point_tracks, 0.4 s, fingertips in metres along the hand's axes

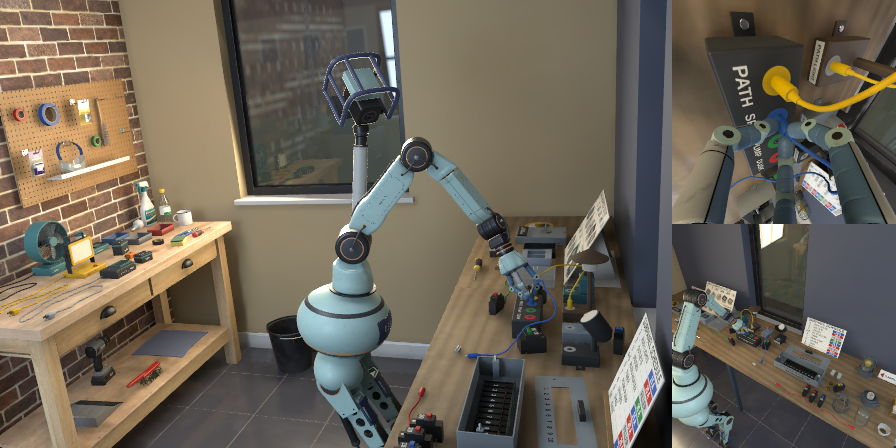R 627 229 2063, 44 88 -19, 46 -40 -79, 11, tips 0 -16 147, 10 8 144, -9 7 144. Base. Camera 908, -10 -96 -26
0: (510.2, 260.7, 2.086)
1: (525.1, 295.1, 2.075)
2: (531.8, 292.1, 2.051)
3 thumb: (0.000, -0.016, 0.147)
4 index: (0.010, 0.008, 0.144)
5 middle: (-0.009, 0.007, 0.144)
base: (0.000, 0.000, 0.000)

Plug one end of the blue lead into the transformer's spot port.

0: (511.0, 265.3, 2.088)
1: (526.1, 299.4, 2.076)
2: (530.6, 297.7, 2.060)
4 index: (0.001, 0.003, 0.140)
5 middle: (0.000, 0.003, 0.140)
